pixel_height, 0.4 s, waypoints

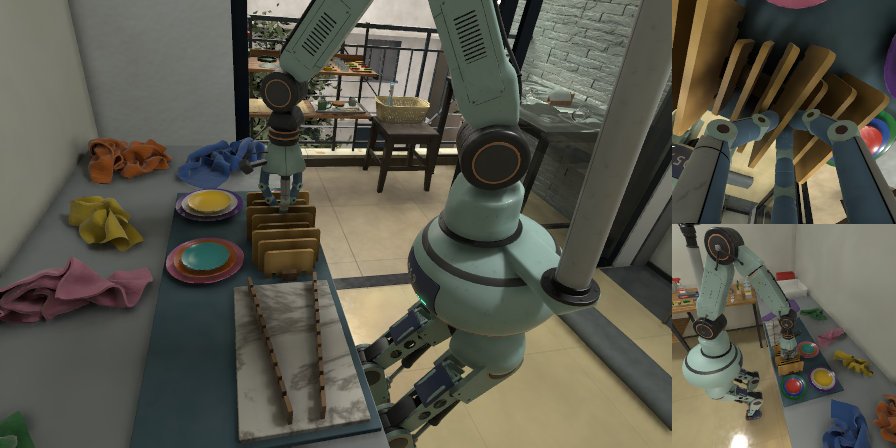R -76 452 779, 0 100 1, -22 -1 98, 9, tips 0 -14 147, 12 7 147, -8 5 148. Base. Camera 548, 5 53 85, 100 -9 0

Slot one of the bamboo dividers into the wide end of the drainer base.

R282201105500500500493t500518491i481488487m518488485 B500500500
